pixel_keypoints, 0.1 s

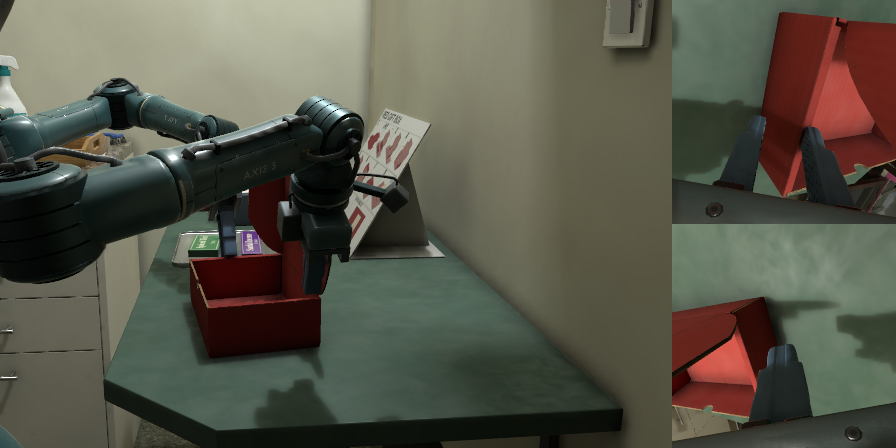R -29 71 865, -10 81 58, 26 58 -77, 0. L -175 47 1159, 14 95 -28, 24 -31 -92, 31. Base. Camera 1185, 1 -97 -23

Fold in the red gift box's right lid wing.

R519468487498566502503587501 L387446500394544504391553500
